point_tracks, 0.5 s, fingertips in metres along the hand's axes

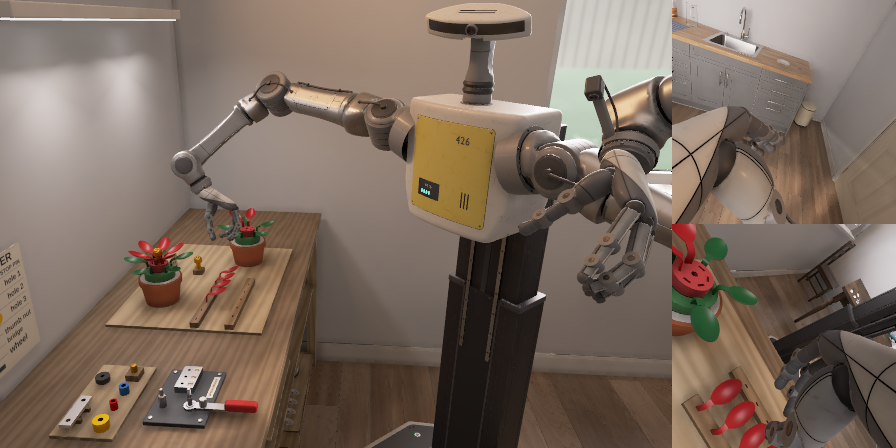R -337 35 1535, -5 100 8, 97 3 25, 22, tips 14 25 134, 25 78 135, 6 49 125, -12 70 132. L 252 27 591, -78 62 12, -25 -48 84, 104, tips 9 10 133, 25 -112 135, 6 -113 135, -11 -113 131. Base. Camera 785, 2 -93 -37
0: (222.7, 194.4, 1.526)
1: (214.2, 234.7, 1.530)
2: (228.6, 235.0, 1.541)
3 thumb: (0.014, 0.025, 0.134)
4 index: (0.025, 0.078, 0.135)
5 middle: (0.006, 0.049, 0.125)
6 ring: (-0.012, 0.070, 0.132)
10: (644.7, 180.9, 0.577)
11: (525.3, 221.4, 0.644)
12: (592.0, 277.6, 0.539)
13 thumb: (0.009, 0.010, 0.133)
14 index: (0.025, -0.112, 0.135)
15 middle: (0.006, -0.113, 0.135)
16 ring: (-0.011, -0.113, 0.131)
base: (0.000, 0.000, 0.000)

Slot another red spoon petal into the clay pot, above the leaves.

0: (215.4, 202.2, 1.494)
1: (212.2, 244.4, 1.492)
2: (225.9, 242.5, 1.516)
10: (644.7, 181.2, 0.577)
11: (525.3, 221.6, 0.643)
12: (591.9, 277.8, 0.539)
